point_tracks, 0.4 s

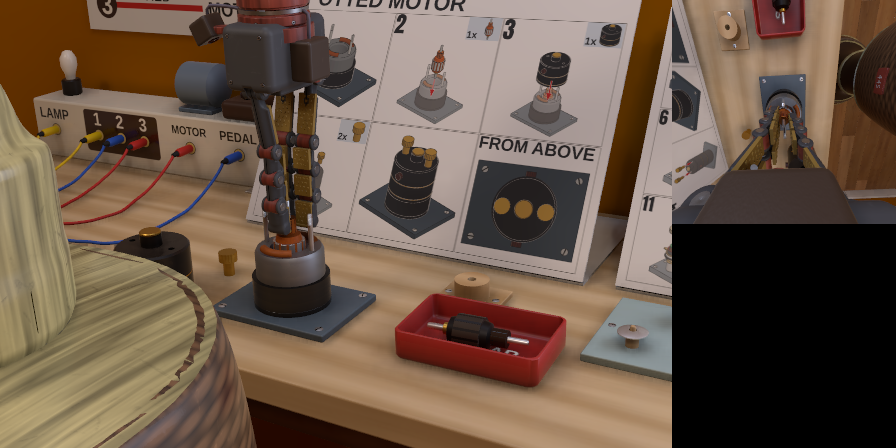R -46 -14 902, 4 93 35, -53 32 -78, 14. Camera 411, -5 -93 -36
0: (277.5, 83.2, 0.860)
1: (296.0, 203.0, 0.915)
2: (275.5, 214.0, 0.889)

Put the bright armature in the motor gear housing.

0: (278.1, 93.3, 0.863)
1: (294.3, 213.1, 0.916)
2: (278.1, 222.0, 0.895)
